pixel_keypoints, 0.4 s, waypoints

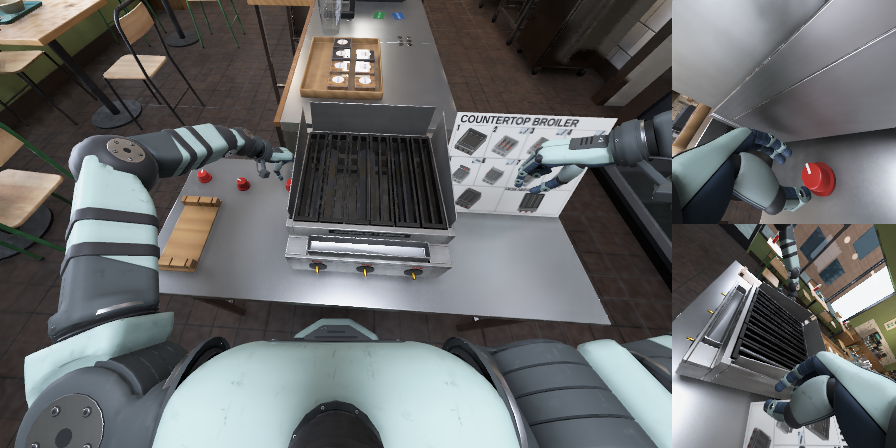R 371 -74 432, 0 49 87, -82 -50 28, 6, tips 13 26 105, 13 53 106, 5 37 62, -8 34 55. L -163 -171 756, 1 50 87, -76 57 -32, 41, tips 13 -13 105, 20 -66 106, 5 -67 105, -8 -34 55. Base. Head 0 60. Camera 1387, 0 -49 -87

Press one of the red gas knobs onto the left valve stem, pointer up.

R751364501699447499682436502t500500500i499500499m500500500r500500500 L447402568446447559463432561t500503500i500497500m500497500r500500500 B500500500
